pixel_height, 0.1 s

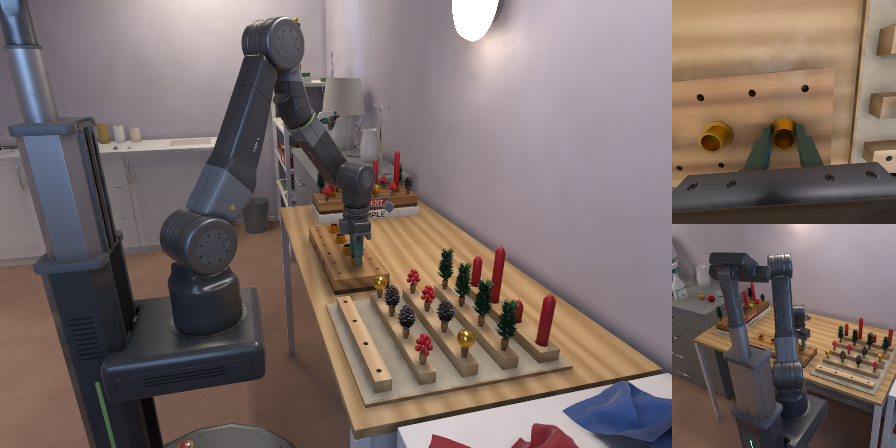R 49 480 1034, 0 100 0, 23 0 -97, 29. Base. Camera 550, 0 35 94, 100 1 0

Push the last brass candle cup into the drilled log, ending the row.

R355260062500500500498 B500500500
